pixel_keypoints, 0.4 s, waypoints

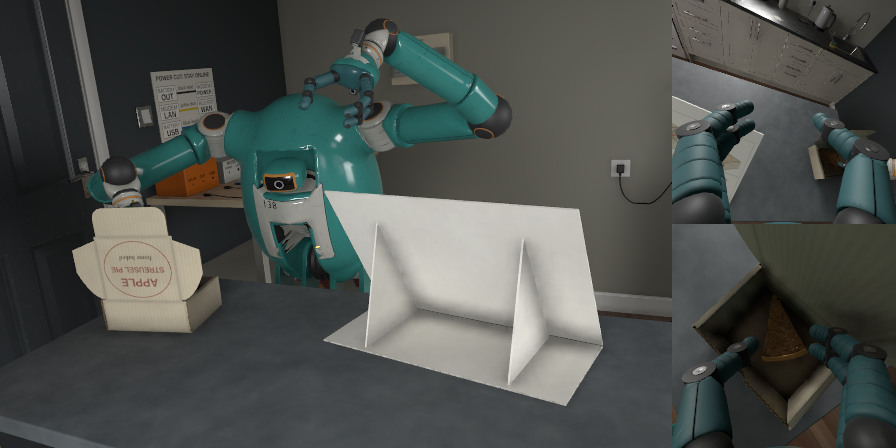R -378 101 1199, 36 90 -25, -84 20 -50, 56, tips 0 -37 145, 12 36 147, -12 36 147. L -14 -197 1010, -44 70 -57, -90 -32 30, 65, tips 0 42 146, 12 -41 147, -12 -41 147. Base. Camera 471, -9 -96 -26

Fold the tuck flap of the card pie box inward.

R301487524325562507290571525t500504500i500496500m500496500 L500285492446338502485370517t500497500i500502500m500502500 B500500500
